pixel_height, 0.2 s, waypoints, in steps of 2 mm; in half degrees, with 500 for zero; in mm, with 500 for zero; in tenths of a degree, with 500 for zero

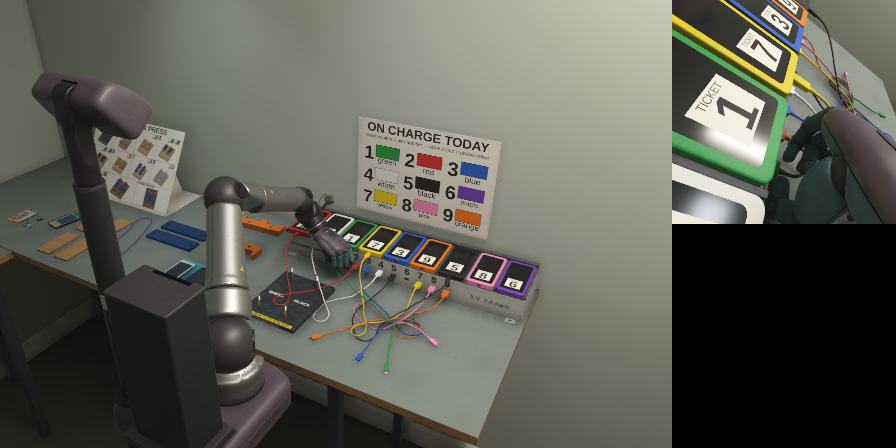R 13 960 1424, 7 100 -1, 81 -7 -58, 8, tips 17 30 106, 18 62 108, 7 44 74, -10 40 66, -21 39 60. Base. Camera 1802, 0 49 87, 100 0 0

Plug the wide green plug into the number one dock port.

R339267423500497502501t502501500i500500500m499499499r500500500l501500499 B500500500
